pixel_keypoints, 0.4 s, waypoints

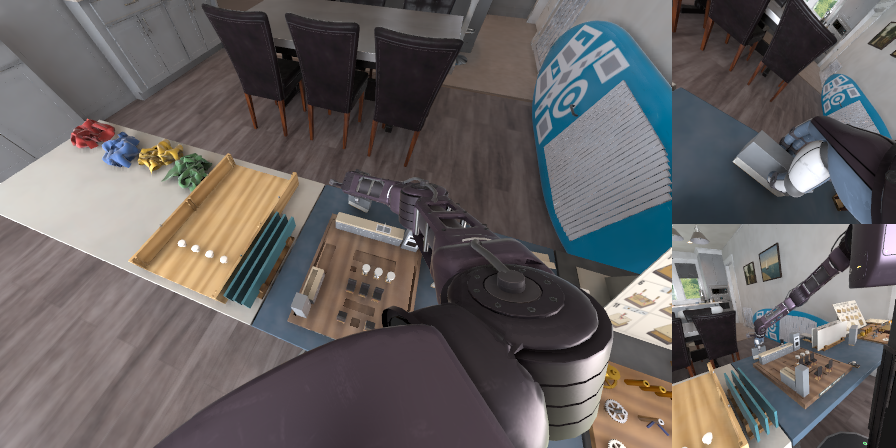R 94 -102 869, 0 53 85, 54 -71 45, 22, tips 13 23 104, 20 57 105, 5 57 105, -8 34 55, -18 33 50. Base. Head -25 58. Camera 748, 0 -53 -85

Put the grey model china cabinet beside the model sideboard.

R526427500521463503525455497t500504500i500494500m500495500r500500501l500500500 B500500500 E501500
